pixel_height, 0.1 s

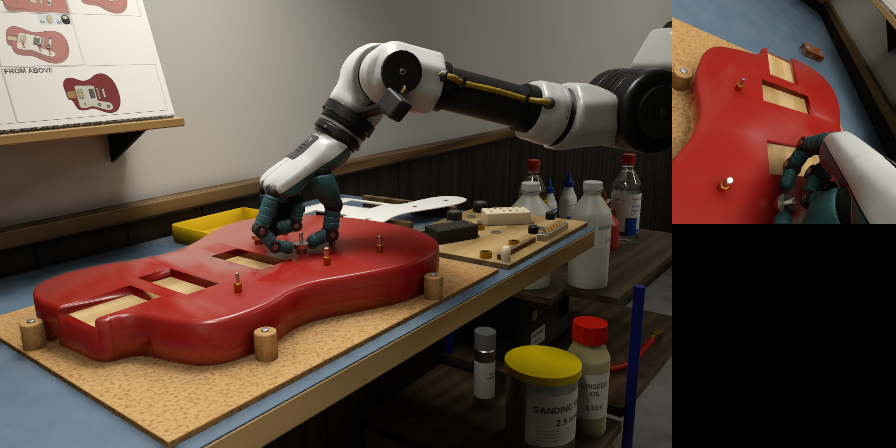R -50 207 711, 0 100 0, -95 0 -31, 9, tips 15 30 107, 22 64 108, 7 45 70, -10 41 62, -21 41 56. Base. Camera 258, -1 24 97, 100 4 0

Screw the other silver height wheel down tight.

R299251051500500500495t491503499i507495500m500500499r500500500l500500500 B500500500
